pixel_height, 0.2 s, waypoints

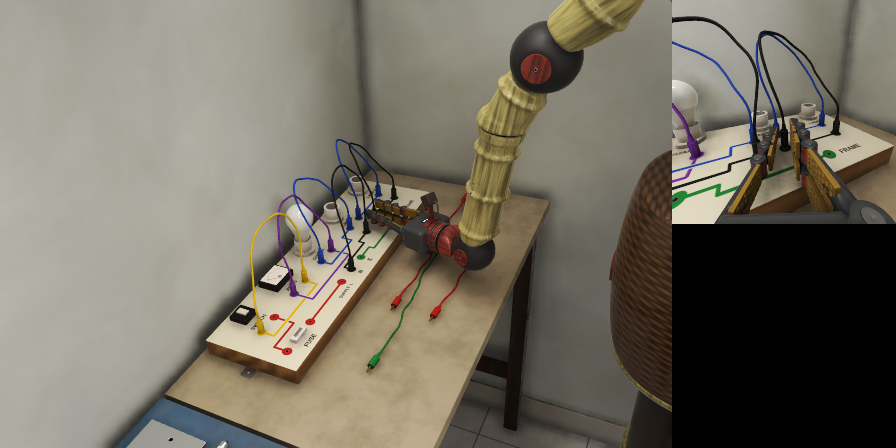R 22 812 1262, -64 11 76, 76 0 65, 19. Base. Camera 878, -5 55 83, 100 9 0

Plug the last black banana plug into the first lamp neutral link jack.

R376206080494501495500 B500500500
